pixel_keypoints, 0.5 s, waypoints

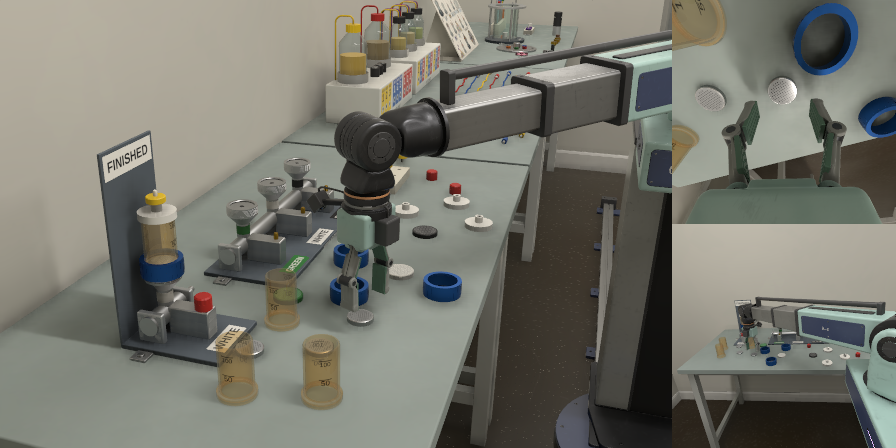R 43 100 1106, 0 92 38, 64 -29 71, 60. Base. Camera 560, 0 -93 -38

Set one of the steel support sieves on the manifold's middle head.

R523514513506641513539611512
